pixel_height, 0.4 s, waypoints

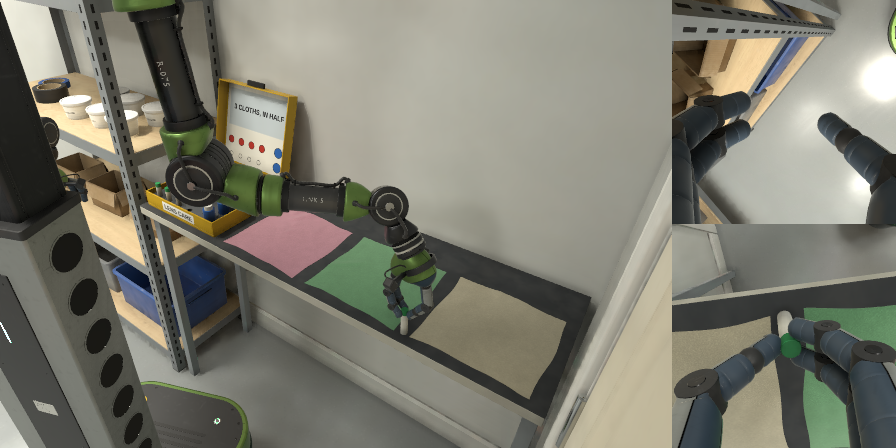R 156 652 684, -1 100 0, -79 0 62, 4, tips 0 -10 145, 12 12 147, -12 12 147. L -683 635 1039, 3 88 48, -6 48 -88, 50, tips 0 34 145, 12 -32 147, -12 -32 147. Base. Camera 718, 1 54 84, 100 -2 0

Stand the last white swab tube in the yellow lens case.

R406286120500498500496t500506497i500493498m500495498 L074207082500500500501t500500500i500500500m500500500 B500500500
